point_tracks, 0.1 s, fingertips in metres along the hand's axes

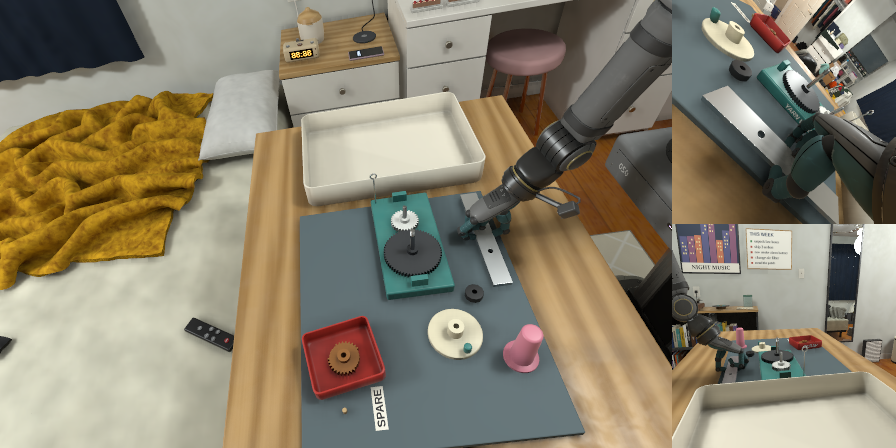R 272 26 759, 14 65 75, -99 14 5, 17, tips 13 17 91, 14 57 91, 5 36 60. Base. Camera 634, -14 -65 -75
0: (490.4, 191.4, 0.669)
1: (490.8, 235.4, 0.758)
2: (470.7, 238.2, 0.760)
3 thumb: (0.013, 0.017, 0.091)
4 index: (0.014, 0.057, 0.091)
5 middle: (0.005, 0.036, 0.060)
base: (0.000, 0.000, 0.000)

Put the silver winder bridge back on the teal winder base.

0: (479.6, 176.5, 0.643)
1: (477.0, 224.5, 0.732)
2: (464.7, 226.2, 0.734)
3 thumb: (0.014, 0.028, 0.087)
4 index: (0.016, 0.045, 0.087)
5 middle: (0.005, 0.036, 0.058)
